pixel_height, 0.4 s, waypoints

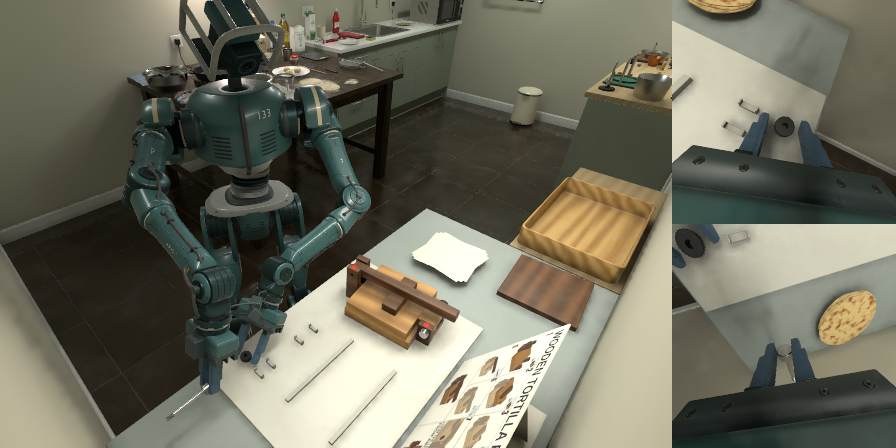R -241 704 437, -11 93 -36, 73 -17 -66, 21. L -205 799 570, -33 71 -62, -89 -1 46, 42. Base. Camera 824, 0 59 81, 100 -1 0

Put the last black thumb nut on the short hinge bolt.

R209382121500500500496 L246353025500500500460 B500500500
